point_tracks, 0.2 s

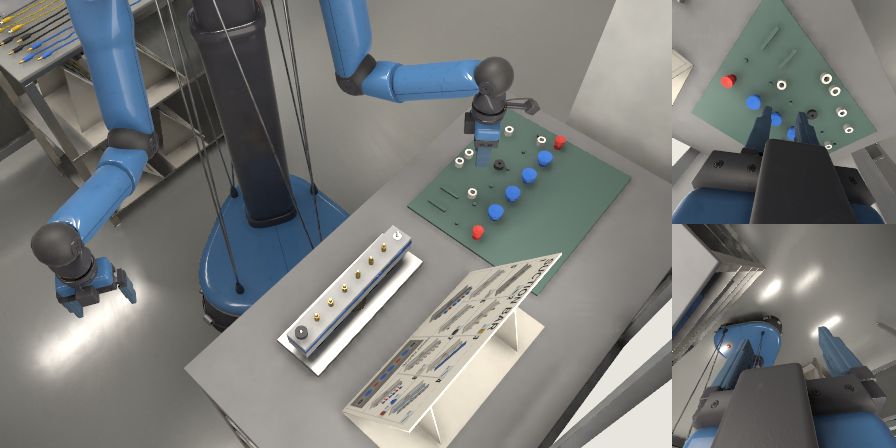R -457 155 1197, 4 54 84, -96 25 -11, 94. L 325 -155 1341, 10 57 81, 13 -82 56, 35. Base. Camera 1207, -4 -54 -84
0: (80.3, 272.5, 1.096)
1: (133.1, 293.5, 1.204)
2: (75.3, 308.8, 1.191)
10: (487.0, 114.4, 1.244)
11: (481.2, 144.1, 1.357)
12: (481.3, 162.8, 1.326)
base: (0.000, 0.000, 0.000)

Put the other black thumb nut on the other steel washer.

0: (80.4, 272.4, 1.096)
1: (133.1, 293.4, 1.204)
2: (75.3, 308.7, 1.191)
10: (503.5, 103.9, 1.266)
11: (494.4, 132.9, 1.380)
12: (496.8, 151.4, 1.350)
